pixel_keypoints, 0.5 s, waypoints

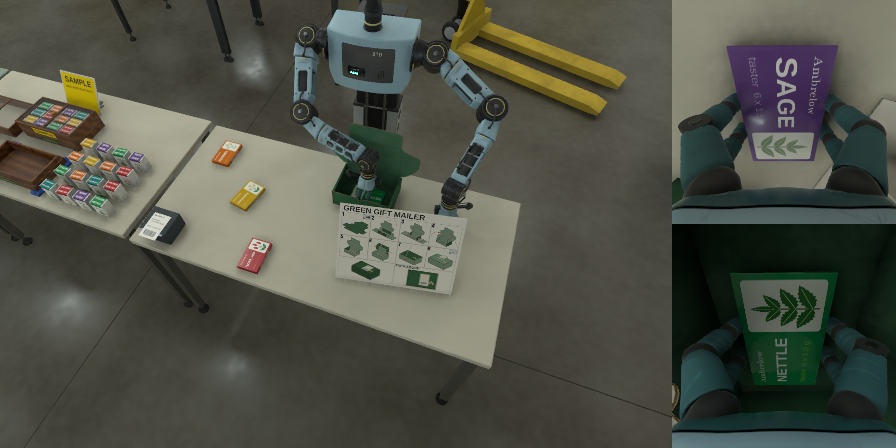R 129 -118 1727, 4 55 83, 37 -78 50, 79, tips 19 -47 131, 19 48 132, -19 48 132, -19 -47 132. L 421 2 1636, 4 56 83, 5 83 -56, 77, tips 19 45 131, 19 -48 131, -19 -48 132, -19 46 131. Base. Camera 2190, -4 -56 -83

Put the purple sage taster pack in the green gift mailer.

R530428501525472498535441503t500491500i500508500m500508500r500491500 L611472500607513503603486498t500486500i500522499m500521499r500480499 B500500500
